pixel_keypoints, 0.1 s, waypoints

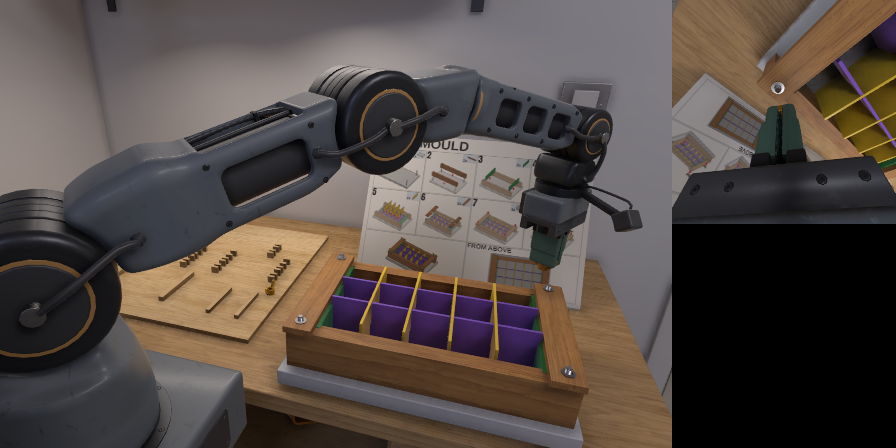R 319 47 691, -2 92 39, -77 24 -59, 3. Base. Camera 463, 1 -92 -39

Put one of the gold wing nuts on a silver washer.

R732452501718561499712566502 B500500500
